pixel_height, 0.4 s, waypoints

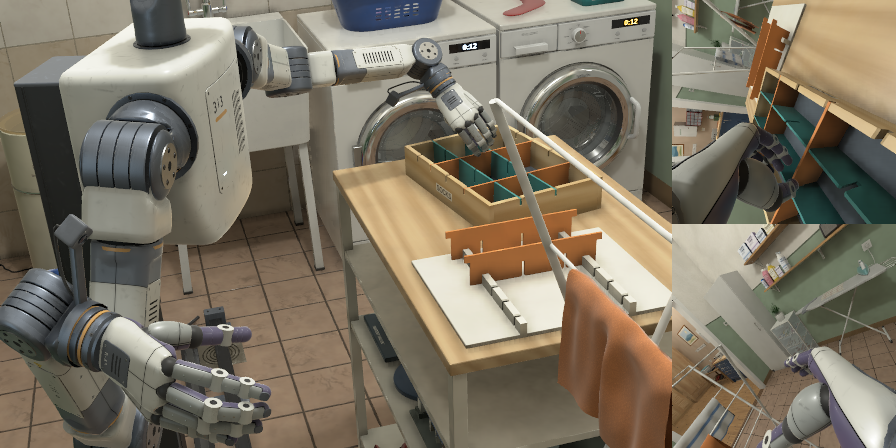R -123 502 736, 94 27 20, 22 -4 -97, 96, tips 15 -12 123, 21 106 124, 4 106 125, -13 107 122, -28 104 102. L 245 765 1893, 49 86 15, -20 -6 98, 18, tips 16 -30 124, 21 -64 125, 4 -63 125, -12 -64 122, -28 -66 109. Base. Camera 851, -3 44 90, 100 8 0

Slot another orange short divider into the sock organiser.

R246364349 L478140115500500501501t500501500i500500500m500500500r500500500l500500500 B500500500
